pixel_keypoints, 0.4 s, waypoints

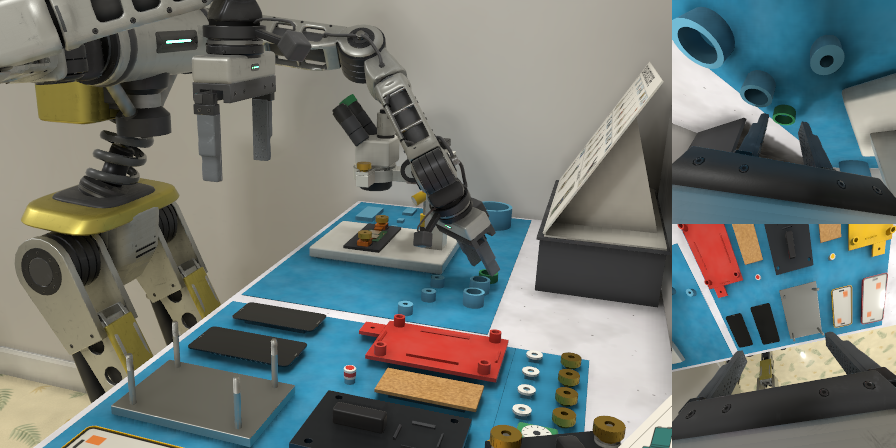R -113 -75 829, -1 96 30, -36 27 -89, 110. L 260 68 1256, 48 74 47, -42 -27 86, 43. Base. Camera 1211, 1 -96 -30

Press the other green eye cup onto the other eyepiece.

R399246500 L623494508639561508660578508 B500500500
